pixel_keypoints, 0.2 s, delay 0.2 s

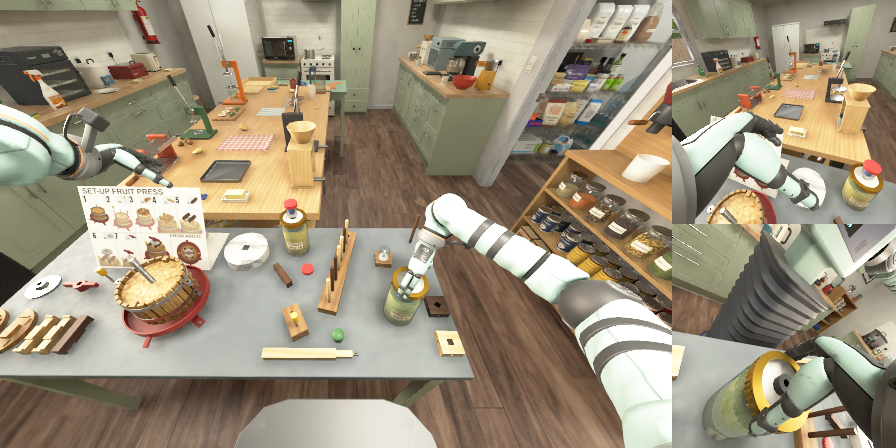R 203 157 589, -3 77 64, -68 45 -57, 81, tips 12 -12 102, 17 89 104, 4 89 106. L -354 -102 454, 49 27 83, 64 52 -56, 79, tips 13 10 103, 16 -89 104, 3 -74 104. Base. Head 0 42. Camera 698, 0 -72 -69

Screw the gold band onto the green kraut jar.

R588542501583573497567605505t499505501i499496502m500494501 L240372500330436512322412489t500500500i497500500m502538459 B500500500 E499500
